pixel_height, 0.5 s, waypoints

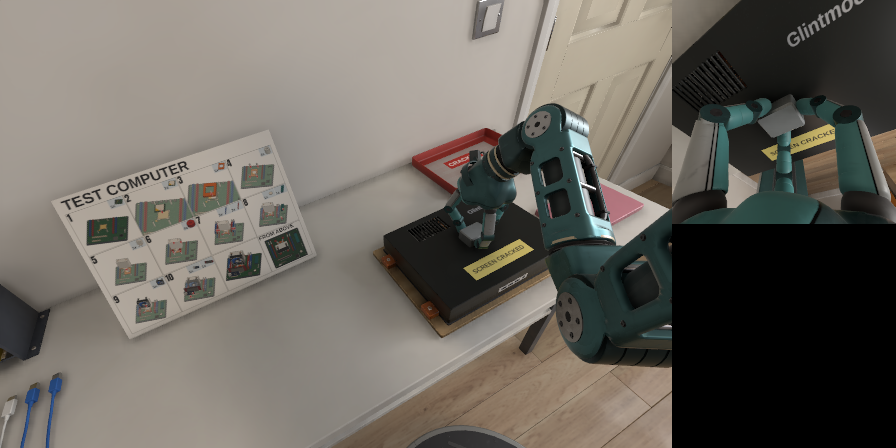R 221 485 471, -1 100 0, 83 0 -56, 35, tips 0 -26 151, 21 12 151, -23 13 151. Base. Camera 559, -9 67 74, 99 13 0

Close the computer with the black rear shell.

R475230077499500500485t500522490i472484483m530483482 B500500500
